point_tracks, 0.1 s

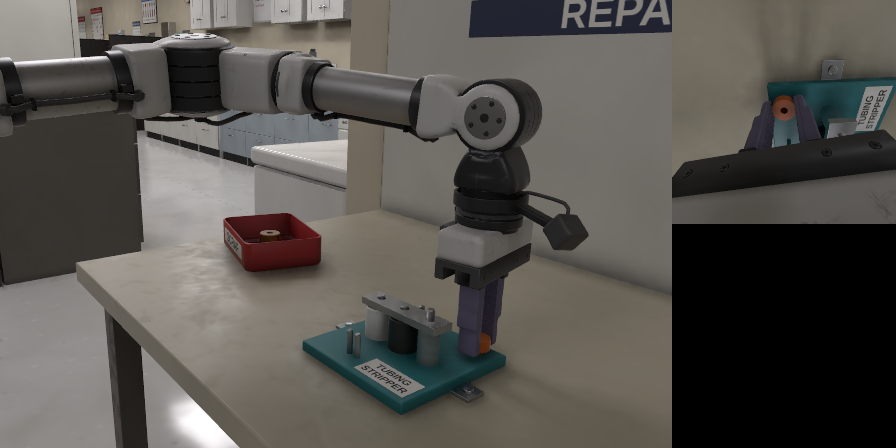R 145 115 595, -2 96 27, -66 19 -73, 25. Camera 292, 2 -96 -26
0: (487.2, 222.5, 0.563)
1: (487.2, 328.5, 0.612)
2: (465.7, 343.1, 0.579)

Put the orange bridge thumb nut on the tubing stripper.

0: (486.9, 222.4, 0.563)
1: (481.4, 332.2, 0.602)
2: (471.8, 338.7, 0.588)
